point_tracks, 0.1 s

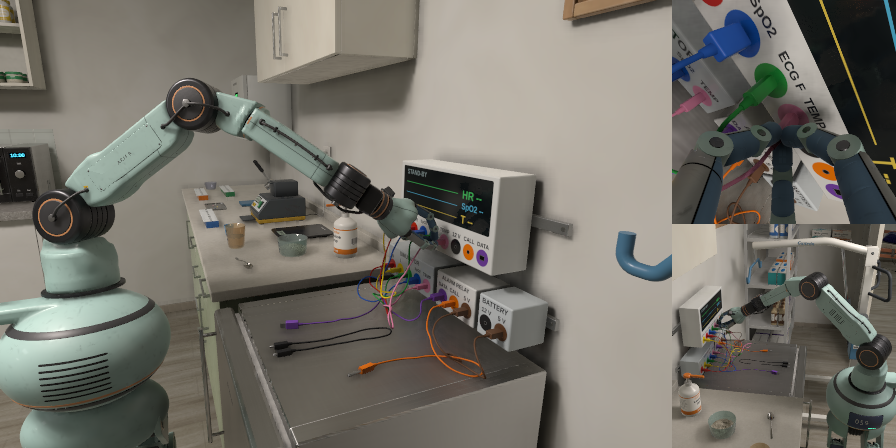R 219 34 963, 78 45 44, 58 -24 -78, 3, tips 0 -11 146, 5 3 145, -11 5 146. Base. Camera 483, 0 -97 -24
0: (392.8, 213.9, 0.911)
1: (426.8, 238.8, 0.972)
2: (434.4, 236.7, 0.954)
3: (0.000, -0.011, 0.146)
4: (0.005, 0.003, 0.145)
5: (-0.011, 0.005, 0.146)
base: (0.000, 0.000, 0.000)

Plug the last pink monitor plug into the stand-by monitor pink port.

0: (395.6, 214.1, 0.914)
1: (430.0, 238.5, 0.974)
2: (436.5, 236.6, 0.959)
3: (0.000, -0.004, 0.144)
4: (0.001, 0.001, 0.143)
5: (-0.004, 0.001, 0.143)
